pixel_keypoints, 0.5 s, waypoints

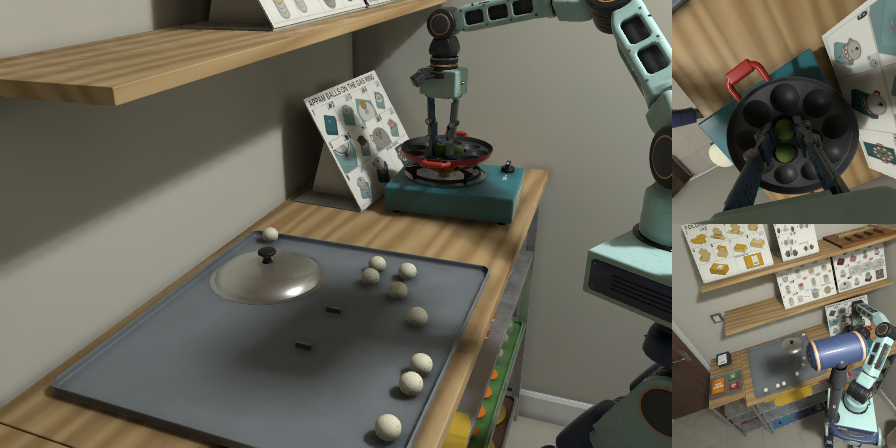R 251 -187 1554, 3 92 39, -79 -22 58, 33. Base. Camera 595, -2 -92 -39

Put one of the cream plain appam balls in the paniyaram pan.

R606308500614386499593380502
